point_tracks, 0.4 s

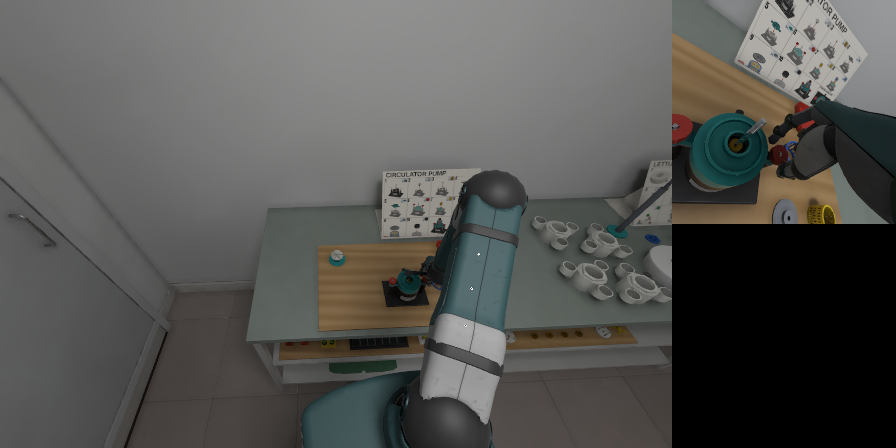R 322 194 1011, 0 69 73, 37 -68 64, 6, tips -1 31 124, 32 61 125, 7 44 70. Camera 1739, 0 -68 -73
0: (433.3, 257.1, 0.924)
1: (424.2, 280.1, 1.002)
2: (425.4, 274.3, 1.019)
3: (-0.001, 0.031, 0.124)
4: (0.032, 0.061, 0.125)
5: (0.007, 0.044, 0.070)

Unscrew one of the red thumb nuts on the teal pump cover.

0: (433.2, 257.1, 0.924)
1: (423.9, 281.0, 1.000)
2: (425.4, 273.5, 1.022)
3: (0.018, 0.028, 0.124)
4: (0.015, 0.064, 0.125)
